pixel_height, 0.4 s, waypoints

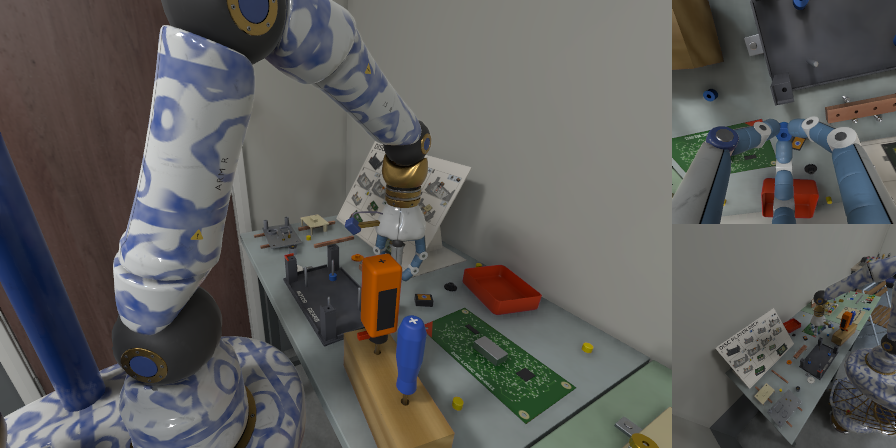R 116 337 521, 2 100 0, 28 -1 96, 12, tips 0 -13 146, 12 7 146, -13 8 146. Base. Camera 437, 0 40 92, 100 0 0

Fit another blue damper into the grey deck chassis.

R361273091501505502488t500508497i491493495m510495495 B500500500
